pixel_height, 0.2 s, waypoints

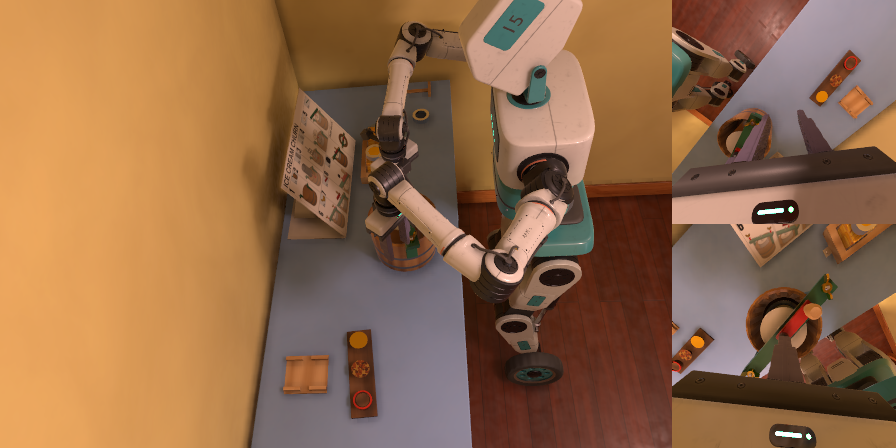R -43 1332 1073, 0 100 0, 74 0 67, 0. L -55 1255 847, 0 100 0, -68 1 -74, 50. Base. Camera 1590, -13 79 59, 99 16 0

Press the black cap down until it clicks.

R399197245499500501501 L396246336500502500500 B500500500
